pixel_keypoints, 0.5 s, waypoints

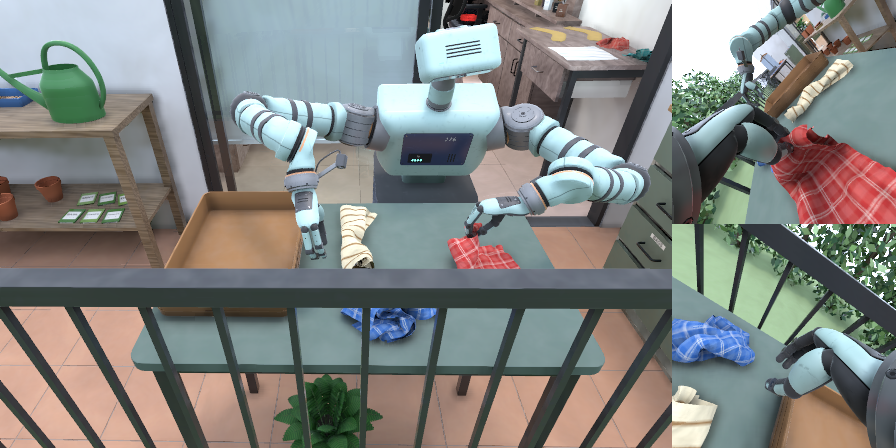R -27 44 823, 27 79 55, -12 59 -80, 26, tips 13 20 105, 18 59 106, 4 59 105. L 292 22 890, -31 77 56, 95 25 18, 0, tips 11 -40 102, 17 -48 105, 4 -47 104. Base. Camera 1468, -2 -81 -59

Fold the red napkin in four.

R470456502491519505487545499t500500500i500500500m500499500 L670446500644517500635514500t505477487i499520490m500508496 B500501500
